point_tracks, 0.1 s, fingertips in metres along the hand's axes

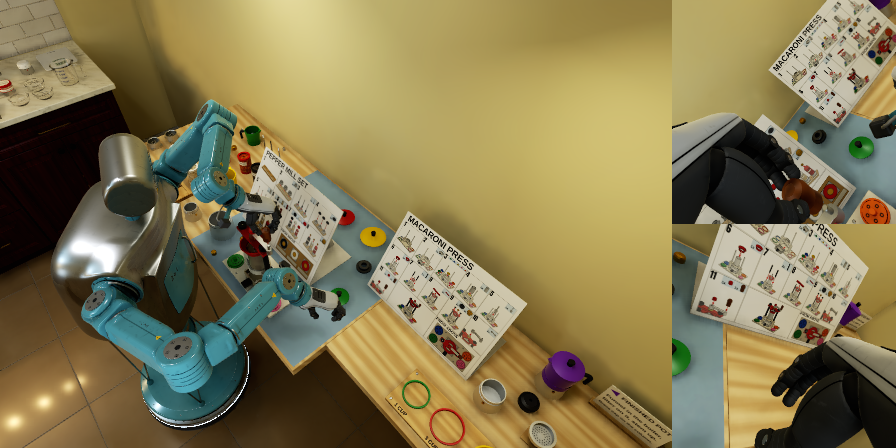R -31 257 1186, 1 66 75, 100 -1 0, 35, tips 15 22 124, 24 72 126, 6 71 125. L -193 15 1158, 1 67 75, -91 32 -28, 19, tips 15 -27 124, 24 -61 125, 6 -61 125. Base. Camera 1199, 0 -67 -75
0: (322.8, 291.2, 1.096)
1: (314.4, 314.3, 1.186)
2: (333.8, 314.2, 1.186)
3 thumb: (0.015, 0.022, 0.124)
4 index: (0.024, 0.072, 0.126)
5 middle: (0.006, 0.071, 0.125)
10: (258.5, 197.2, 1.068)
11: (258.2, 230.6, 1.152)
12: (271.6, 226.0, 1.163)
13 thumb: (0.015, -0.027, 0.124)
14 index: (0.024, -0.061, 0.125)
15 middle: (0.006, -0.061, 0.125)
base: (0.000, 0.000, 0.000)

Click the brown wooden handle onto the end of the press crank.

5 middle: (0.006, 0.072, 0.125)
10: (259.6, 200.1, 1.076)
11: (261.4, 232.2, 1.162)
12: (269.7, 229.4, 1.169)
13 thumb: (0.016, -0.037, 0.121)
14 index: (0.023, -0.055, 0.123)
15 middle: (0.006, -0.058, 0.123)
